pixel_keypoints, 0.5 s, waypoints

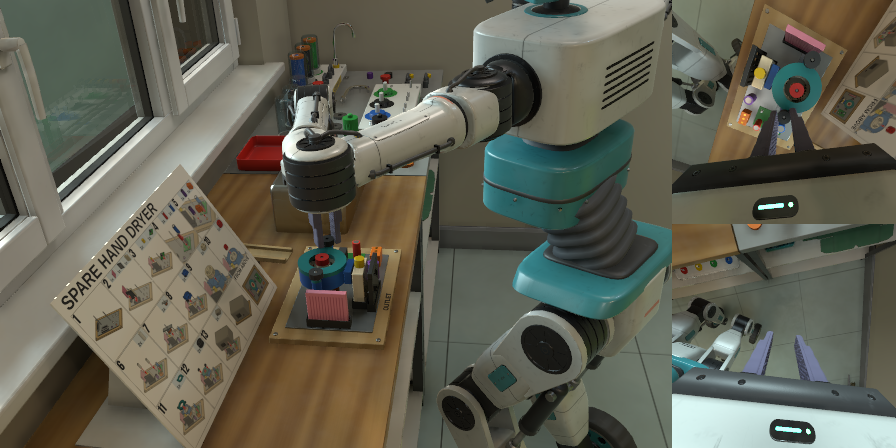R 443 -344 1646, 7 86 50, 49 -46 74, 40. L -16 25 1268, 8 87 49, -92 25 -30, 22. Base. Camera 764, -8 -86 -50

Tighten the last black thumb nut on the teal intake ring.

R686209500 L484434500476525501503515501 B500500500
